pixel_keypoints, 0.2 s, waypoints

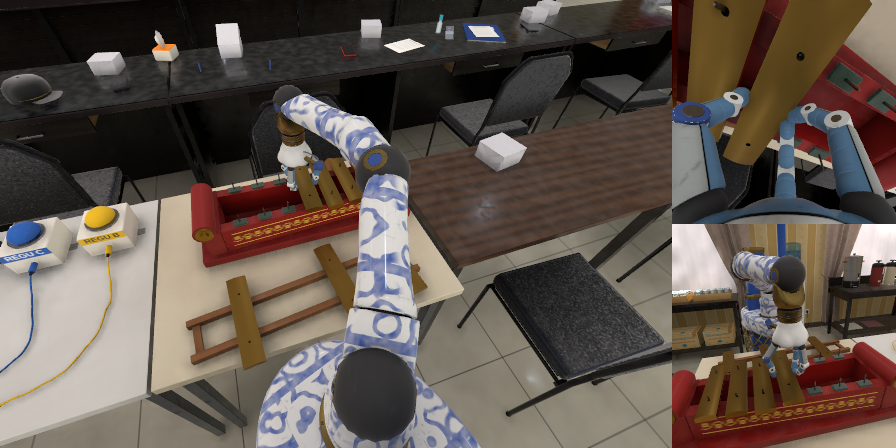R -112 -117 912, -1 66 75, -95 22 -21, 31, tips 0 -49 146, 7 9 142, -7 9 142. Base. Camera 754, 0 -66 -75

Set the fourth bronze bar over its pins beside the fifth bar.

R458392506468440504456443507t500541486i497476490m503476491 B500500500
